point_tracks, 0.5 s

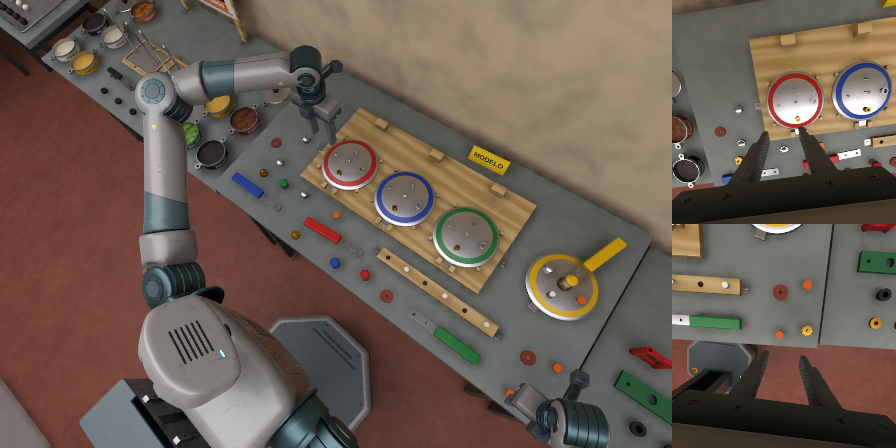R 420 419 854, 12 37 92, 73 60 -33, 56. L -35 -256 1092, 12 37 92, 78 53 -32, 53. Base. Camera 1961, -12 -37 -92
0: (543.2, 415.6, 0.743)
1: (507.5, 397.4, 0.867)
2: (537.7, 423.4, 0.842)
10: (315.6, 106.4, 0.982)
11: (332.7, 139.7, 1.081)
12: (312.9, 127.9, 1.104)
base: (0.000, 0.000, 0.000)

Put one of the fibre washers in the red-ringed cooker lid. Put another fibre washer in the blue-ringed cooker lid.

0: (549.5, 378.6, 0.797)
1: (515.8, 367.1, 0.920)
2: (543.3, 389.7, 0.895)
10: (290.4, 105.0, 1.041)
11: (308.8, 136.3, 1.140)
12: (289.9, 125.8, 1.163)
